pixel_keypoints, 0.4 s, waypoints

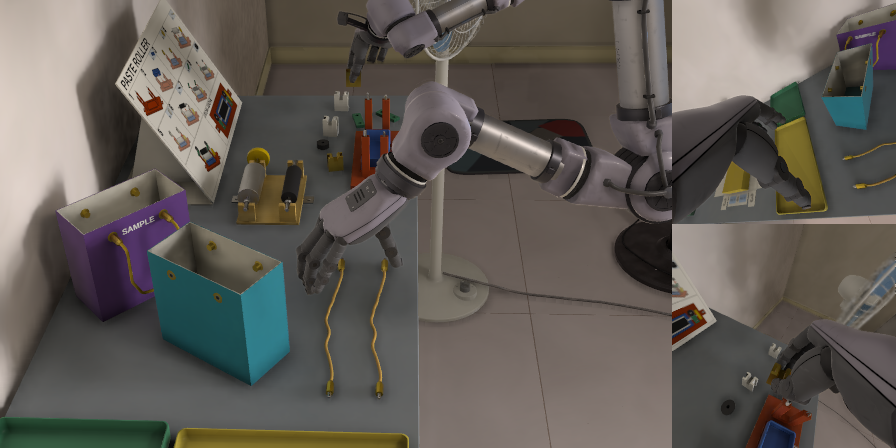R 37 -314 1994, -27 79 56, 2 -57 82, 14, tips 16 32 124, 22 61 125, 5 61 125, -12 43 56, -28 40 51. L 20 54 1241, 3 82 57, 98 -14 15, 96, tips 15 12 123, 26 -105 124, 5 -106 125, -16 -106 122, -40 -102 103. Base. Camera 1041, -3 -82 -57

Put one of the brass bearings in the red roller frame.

R557203492540284495540277490t502513496i499491497m500496497r500500500l500500500 L512445500 B500500500
